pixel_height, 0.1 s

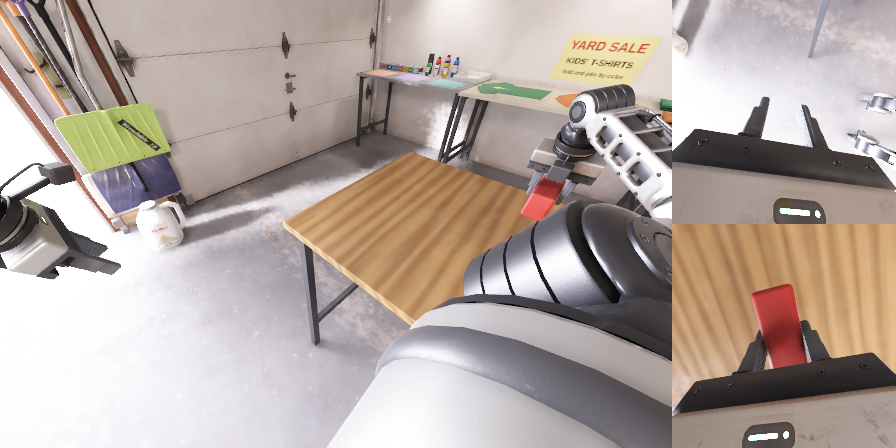R 483 317 487, 22 95 22, 71 0 -71, 45. L -391 314 285, 9 90 42, 75 21 -62, 40. Base. Head -48 40. Camera 473, 0 64 77, 100 0 0

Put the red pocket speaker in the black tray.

R545193157500500500495 L101257160500500500499 B483500500
